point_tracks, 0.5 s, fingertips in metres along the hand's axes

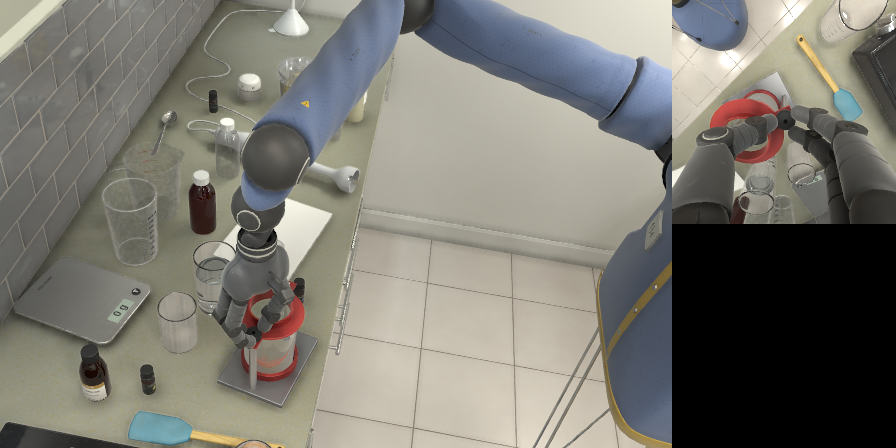R -135 171 1211, -9 75 66, -80 34 -50, 15, tips 0 -20 176, 15 18 178, -15 17 177. Base. Camera 2022, 8 -75 -66
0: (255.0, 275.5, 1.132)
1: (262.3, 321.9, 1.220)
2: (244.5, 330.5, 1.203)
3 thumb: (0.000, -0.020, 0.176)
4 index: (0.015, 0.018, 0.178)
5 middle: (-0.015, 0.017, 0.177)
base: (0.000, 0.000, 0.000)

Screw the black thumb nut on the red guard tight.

0: (253.9, 274.8, 1.132)
1: (254.7, 321.4, 1.218)
2: (250.8, 330.2, 1.203)
3 thumb: (0.000, -0.014, 0.174)
4 index: (0.015, 0.014, 0.176)
5 middle: (-0.015, 0.013, 0.176)
